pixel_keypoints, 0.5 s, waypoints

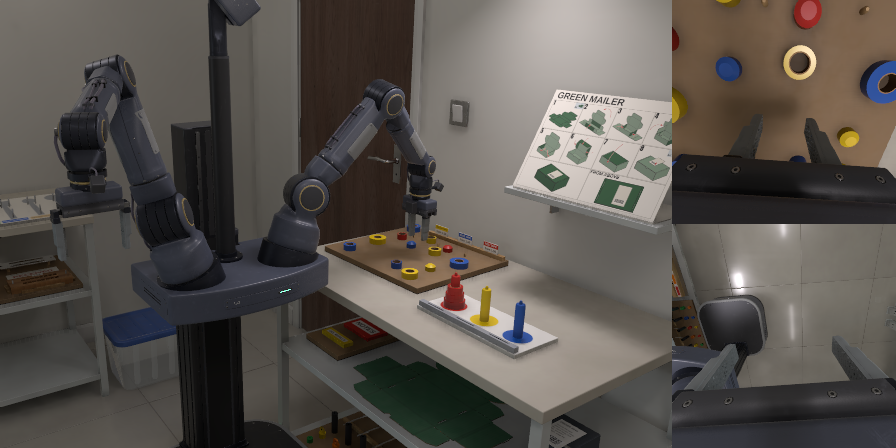R -461 45 1278, -1 95 30, -81 17 -56, 110. L 261 33 2130, -2 96 30, 58 25 -77, 48. Base. Camera 754, 1 -96 -30

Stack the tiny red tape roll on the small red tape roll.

R254442501 L566452584573505585558499580 B500500500
